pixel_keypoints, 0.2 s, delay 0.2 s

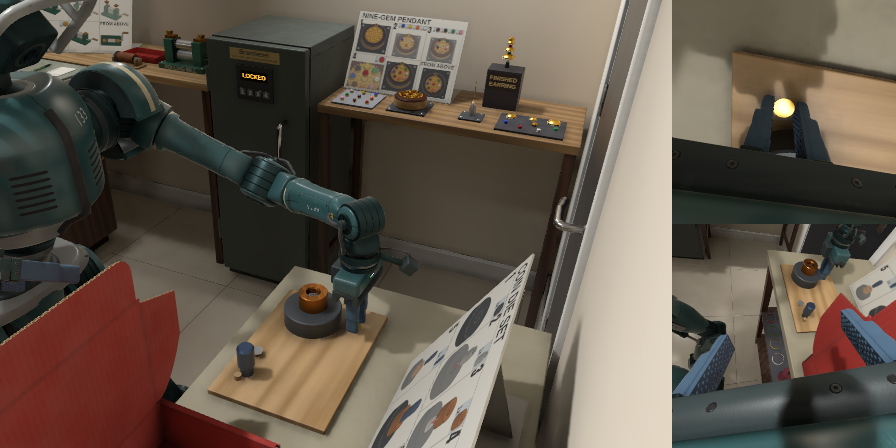R -365 68 736, 56 14 82, 83 -14 -54, 110. L 36 172 1061, -2 87 49, -43 44 -79, 21. Camera 700, 3 -87 -50

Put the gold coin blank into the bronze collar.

R118571498 L526552515519643516527627512
